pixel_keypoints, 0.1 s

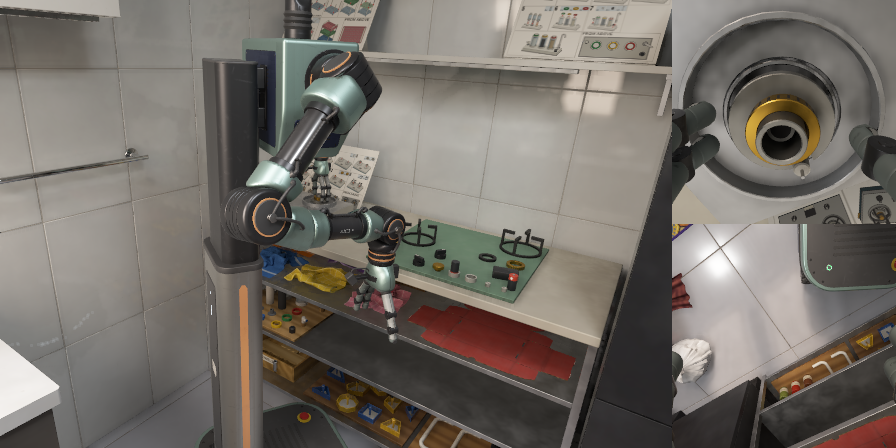R 93 221 1094, -4 94 34, -43 -33 84, 126, tips 0 -75 146, 12 74 147, -12 74 147. L -67 -120 1935, -5 94 34, -42 -33 84, 84, tips 0 51 146, 12 -50 147, -12 -50 147. Base. Camera 1446, 5 -94 -34

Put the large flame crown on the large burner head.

R543571500555665500524618500i500500500m500500500 L484407497478445500489456495t500500500i500500500m500500500 B500500500
